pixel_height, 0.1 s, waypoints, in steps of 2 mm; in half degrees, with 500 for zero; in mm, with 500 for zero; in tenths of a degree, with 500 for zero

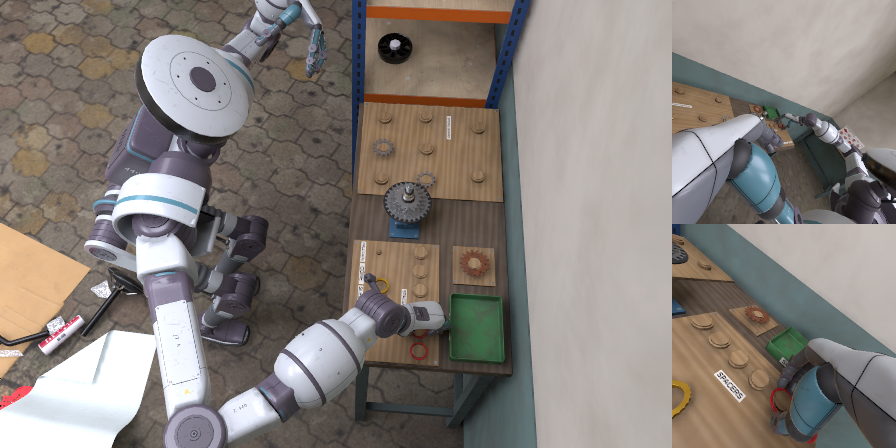R 174 1513 526, 0 100 1, 98 0 17, 38, tips 21 27 153, 33 85 155, 9 85 155. L -150 1190 1128, -52 32 -80, -86 -20 48, 119, tips 21 14 152, 30 -130 154, 6 -130 154. Base. Camera 2341, -2 88 48, 100 2 0

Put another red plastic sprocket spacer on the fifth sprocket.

R419326419500500500485t500504499i500498499m500499500 L285053576t500500500i500500500m500500500 B500500500
